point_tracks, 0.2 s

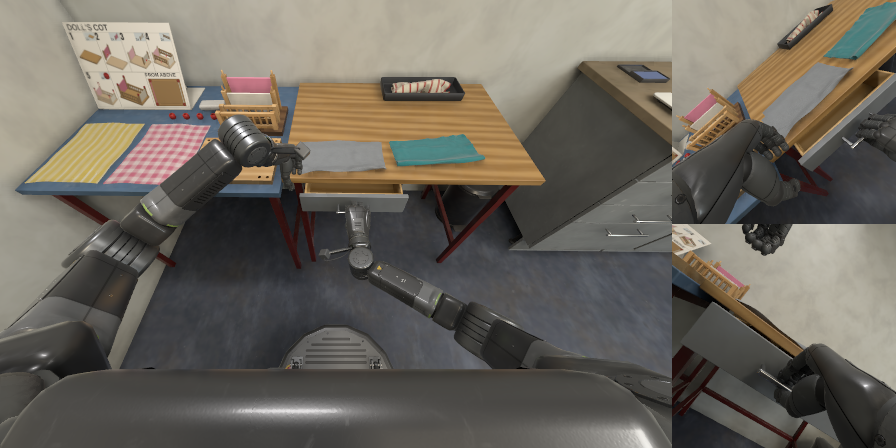R 48 -38 774, -3 -23 97, -1 -97 -23, 0, tips 15 39 123, 22 55 126, 5 53 125, -12 56 121, -27 54 109. L -118 -129 630, 7 55 83, -20 82 -53, 44, tips 15 -17 124, 21 -76 125, 4 -76 126, -13 -77 121, -28 -78 109. Base. Head 0 54. Camera 1358, 0 -54 -84
0: (352.5, 219.4, 0.657)
1: (348.9, 214.8, 0.776)
2: (348.9, 209.1, 0.772)
3: (0.015, 0.039, 0.123)
4: (0.022, 0.055, 0.126)
5: (0.005, 0.053, 0.125)
6: (-0.012, 0.056, 0.121)
7: (-0.027, 0.054, 0.109)
10: (281.4, 140.6, 0.531)
11: (289.5, 185.5, 0.613)
12: (296.3, 169.2, 0.647)
13: (0.015, -0.017, 0.124)
14: (0.021, -0.076, 0.125)
15: (0.004, -0.076, 0.126)
16: (-0.013, -0.077, 0.121)
17: (-0.028, -0.078, 0.109)
base: (0.000, 0.000, 0.000)
head: (0.000, 0.949)

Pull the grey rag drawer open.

0: (353.0, 227.6, 0.640)
1: (349.0, 221.6, 0.759)
2: (349.1, 215.8, 0.754)
3: (0.019, 0.066, 0.110)
4: (0.019, 0.035, 0.117)
5: (0.005, 0.048, 0.121)
6: (-0.012, 0.053, 0.120)
7: (-0.026, 0.051, 0.108)
10: (281.5, 140.6, 0.530)
11: (289.5, 185.5, 0.613)
12: (296.4, 169.2, 0.647)
13: (0.015, -0.018, 0.124)
14: (0.020, -0.077, 0.125)
